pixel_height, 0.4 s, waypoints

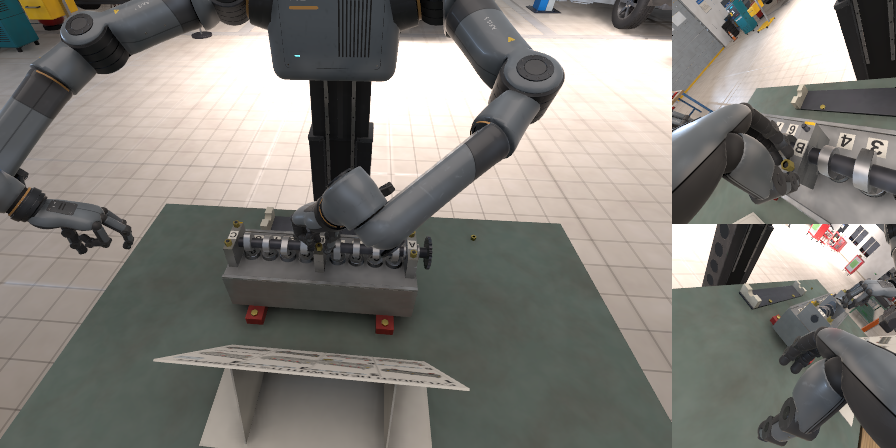R -504 519 487, 0 100 -1, 97 0 25, 72, tips 17 2 124, 28 91 125, 6 91 125, -13 40 67. L -41 506 468, 1 100 1, 71 0 -70, 19, tips 17 -29 124, 25 -64 125, 6 -64 125, -13 -40 66. Base. Camera 704, -1 69 72, 100 2 0

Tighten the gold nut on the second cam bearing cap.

R103243185500500500499t500500500i500500500m500500500r500500500 L319243196499411500499t500500500i500500499m500501500r500500500 B500500500
